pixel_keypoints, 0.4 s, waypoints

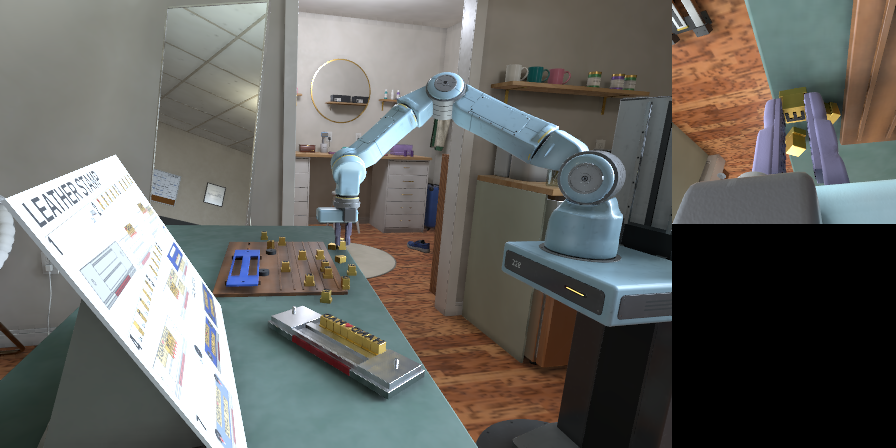R 25 44 1124, -3 98 21, -98 1 -21, 15. Base. Camera 312, 4 -98 -21

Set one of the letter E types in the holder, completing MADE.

R510428452511498451504497457 B500500500
